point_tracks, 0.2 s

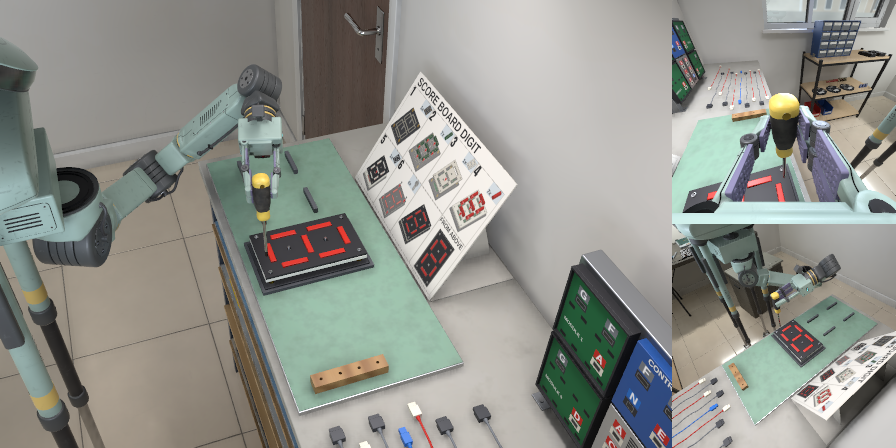R -139 -66 1379, 7 87 -49, -100 5 -5, 33. Base. Camera 1115, 0 -74 -67
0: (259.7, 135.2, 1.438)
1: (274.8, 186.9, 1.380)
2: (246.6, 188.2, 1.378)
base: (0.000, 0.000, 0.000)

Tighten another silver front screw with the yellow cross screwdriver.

0: (240.0, 131.2, 1.448)
1: (267.1, 178.6, 1.399)
2: (244.6, 183.3, 1.388)
